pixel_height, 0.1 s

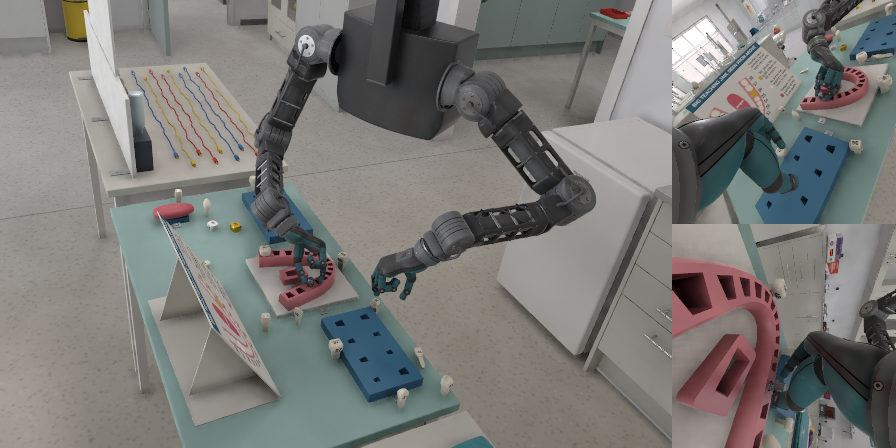R 33 1018 1273, 15 66 -73, 98 2 21, 14, tips 15 26 125, 15 68 126, 6 42 72, -10 40 65. L 211 912 1107, -1 100 -1, 100 1 -8, 28, tips 15 -17 124, 15 -77 125, 6 -44 74, -10 -40 66. Base. Camera 1082, 5 55 83, 100 -9 0

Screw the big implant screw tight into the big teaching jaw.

R311277067526500505499t500500500i500500500m500501502r500500501 L389292170500500500501t500500500i500501500m500500500r500500500 B500500500
